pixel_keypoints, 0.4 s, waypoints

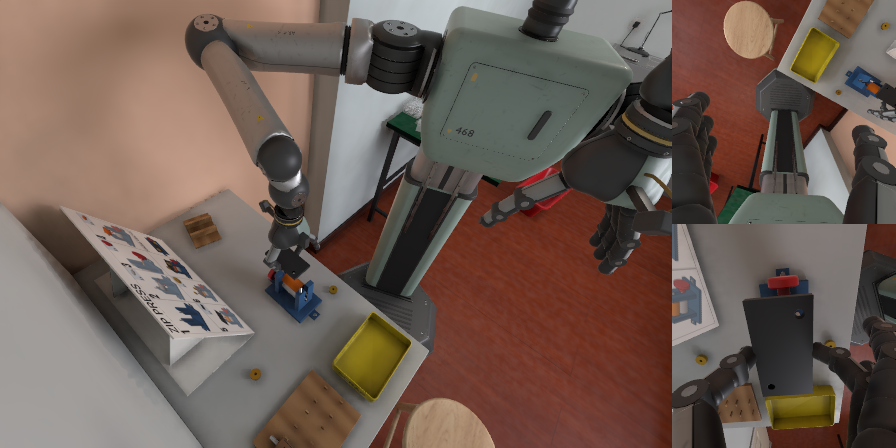R -118 84 767, -13 65 75, 65 -52 56, 48, tips 0 -34 144, 23 77 145, 0 31 146, -23 80 144. L 279 13 413, -12 64 76, -95 -29 9, 126, tips 0 76 145, 23 -74 147, 0 -74 147, -23 -74 147. Base. Camera 1560, 13 -64 -75

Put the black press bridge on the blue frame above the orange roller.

R460516505451571511466551500t500520495i500500500m500471490r500497501 L783406501 B500500500
